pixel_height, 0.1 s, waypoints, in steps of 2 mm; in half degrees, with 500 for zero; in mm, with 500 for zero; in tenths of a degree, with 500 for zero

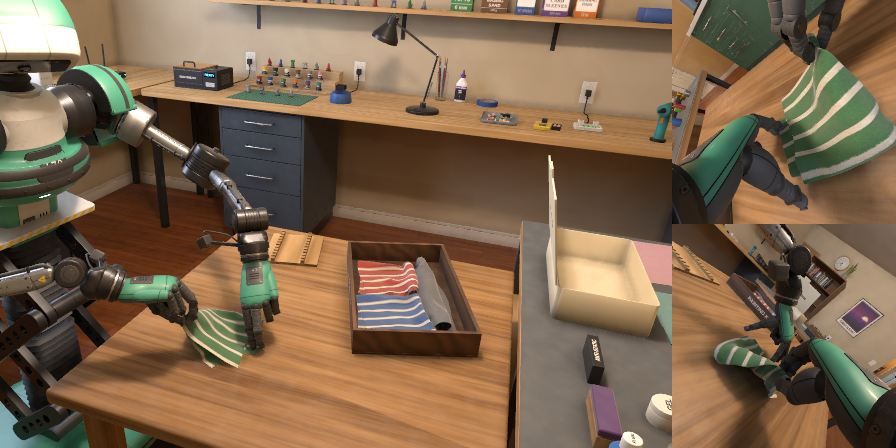R -273 607 839, 45 89 2, 85 -44 28, 2, tips 18 45 122, 21 67 125, 6 55 124, -10 43 56, -22 42 51. L -139 663 917, 14 98 16, -10 -15 98, 96, tips 15 12 123, 24 -107 124, 6 -106 125, -10 -40 66, -21 -39 60. Base. Camera 1425, 2 42 91, 100 -4 0

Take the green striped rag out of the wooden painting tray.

R184304427493508507498t499507497i500499501m499495498r500499500l500500500 L257323380501500500500t500500501i500503501m500500500r500500500l500500500 B500500500
